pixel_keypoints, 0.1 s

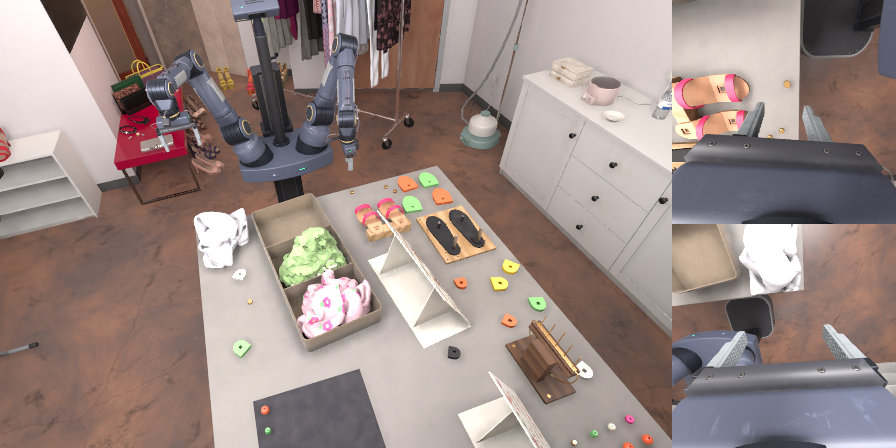R -582 -302 1484, 7 70 71, -96 25 -15, 110. L 59 -270 1742, 7 69 72, -17 -70 70, 55. Base. Camera 1241, -7 -70 -71

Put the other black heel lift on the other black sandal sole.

R336339500365375500330386500 L511375500511401500514416500 B509471507
